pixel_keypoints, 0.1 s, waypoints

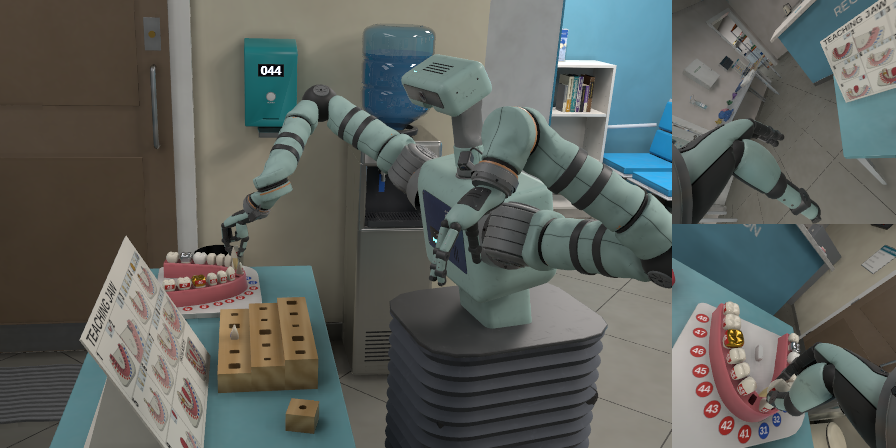R -238 66 1746, -2 95 32, -89 -16 42, 5, tips 13 27 104, 14 51 105, 6 38 53. L 170 59 1027, -3 95 32, 68 -21 70, 81, tips 13 10 103, 18 -89 104, 3 -90 105. Base. Camera 736, 3 -95 -32

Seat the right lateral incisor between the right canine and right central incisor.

R398472501403545502396544500t501511497i501489496m500500500 L627438500639549500599575499 B499500500
